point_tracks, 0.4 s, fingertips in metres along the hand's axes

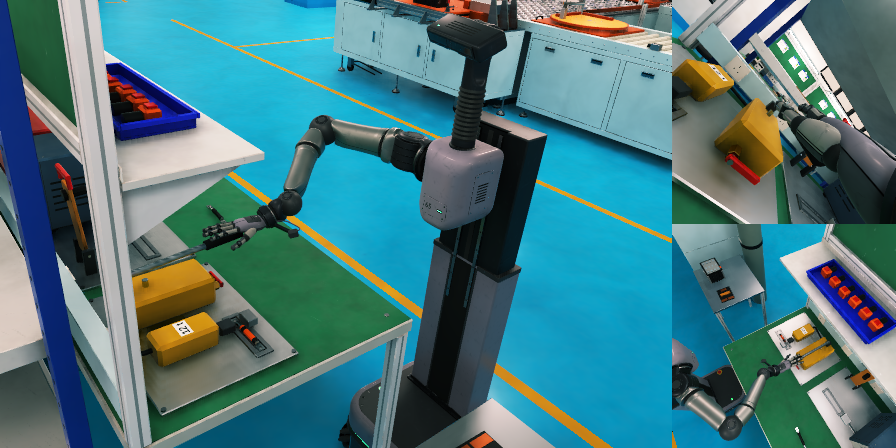R -274 73 1563, -50 85 16, -69 -28 -66, 41, tips 58 74 73, 29 122 78, 5 132 82, -19 124 79. Camera 956, 7 -87 -49
0: (252.7, 211.6, 1.543)
1: (240.4, 253.3, 1.583)
2: (221.7, 247.7, 1.542)
3 thumb: (0.058, 0.074, 0.073)
4 index: (0.029, 0.122, 0.078)
5 middle: (0.005, 0.132, 0.082)
6 ring: (-0.019, 0.124, 0.079)

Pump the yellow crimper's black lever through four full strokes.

0: (243.8, 182.4, 1.485)
1: (231.6, 226.5, 1.525)
2: (211.8, 220.0, 1.485)
3 thumb: (0.057, 0.074, 0.073)
4 index: (0.029, 0.123, 0.078)
5 middle: (0.004, 0.131, 0.082)
